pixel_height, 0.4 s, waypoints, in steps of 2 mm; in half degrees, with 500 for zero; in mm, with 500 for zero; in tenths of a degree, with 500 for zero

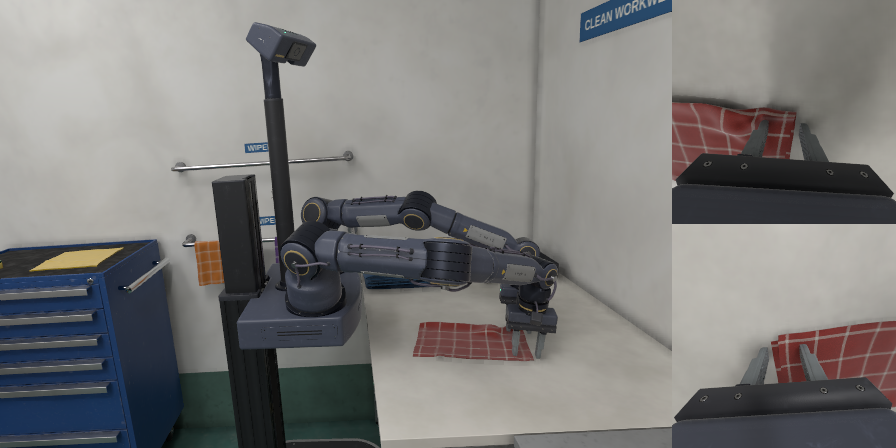R 449 603 1046, -5 99 10, -97 -7 23, 44. L 481 602 1175, -8 99 -7, 97 6 -24, 44. Base. Camera 1420, -1 22 98, 100 7 0

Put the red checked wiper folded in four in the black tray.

R525352406 L517329406 B500500500
